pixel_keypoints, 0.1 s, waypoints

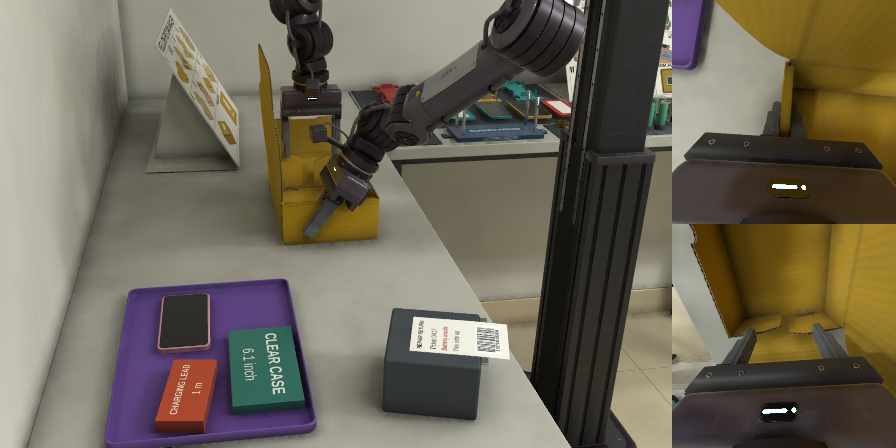R -48 -144 1545, 0 91 41, -99 6 -15, 81. L -43 5 1347, -57 78 25, -17 -41 90, 10. Base. Camera 594, 0 -91 -42

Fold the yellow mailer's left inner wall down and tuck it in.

R475302503503390504448395503 L514429506472509505475519508 B501499499
